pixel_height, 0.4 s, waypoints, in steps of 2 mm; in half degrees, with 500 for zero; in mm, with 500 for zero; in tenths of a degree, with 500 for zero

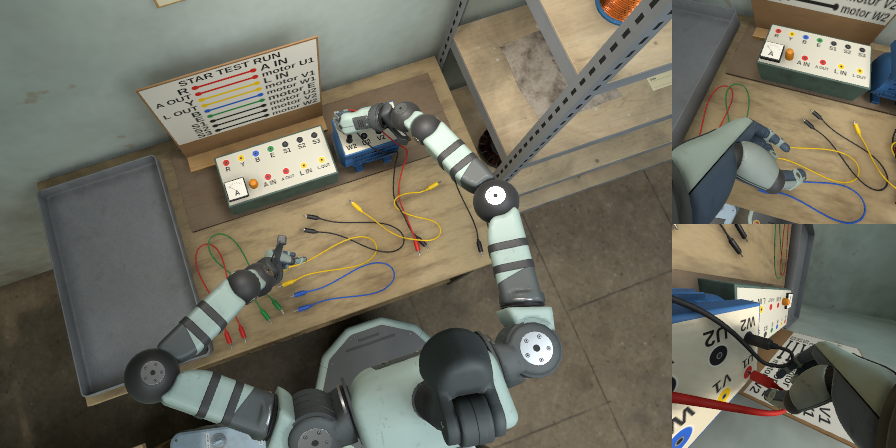R 16 1250 589, -34 68 65, -89 -1 -46, 10, tips 13 24 105, 13 55 105, 6 37 62, -8 34 56. L -98 1256 226, 74 65 18, 66 -65 -38, 17, tips 12 -19 105, 13 -60 105, 6 -37 63, -9 -34 56. Base. Camera 2268, 0 97 24, 100 0 0

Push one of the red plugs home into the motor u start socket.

R343115509500500500491t500509500i500492500m500500499r500500500 L296256506500500500501t500500500i500499500m500499500r500500500 B500500500
